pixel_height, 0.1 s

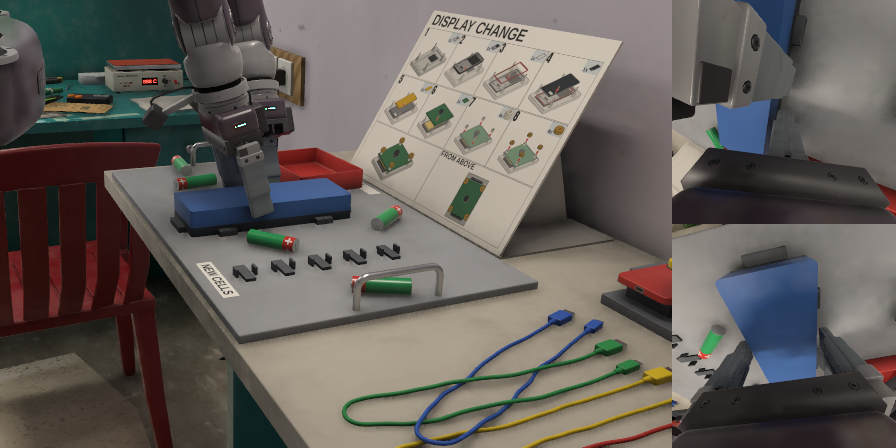R -105 318 1003, 22 97 10, -44 1 90, 94. L -80 334 1079, 19 92 -34, -40 39 83, 0. Base. Camera 363, 1 33 94, 100 -4 0

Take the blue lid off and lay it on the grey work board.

R246197040500500500500 L270190027500500500500 B500500500
